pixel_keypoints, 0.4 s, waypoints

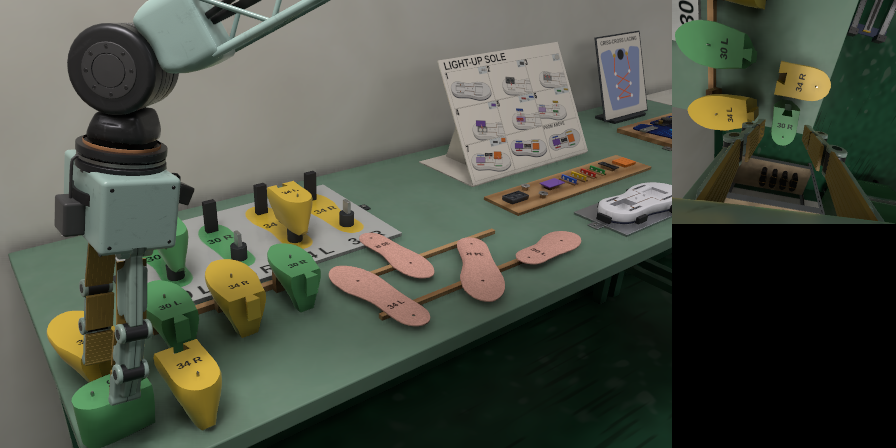R -261 161 716, -16 93 32, 62 35 -70, 75. Camera 570, 0 -89 -45

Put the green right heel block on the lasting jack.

R286605522267710520297773522
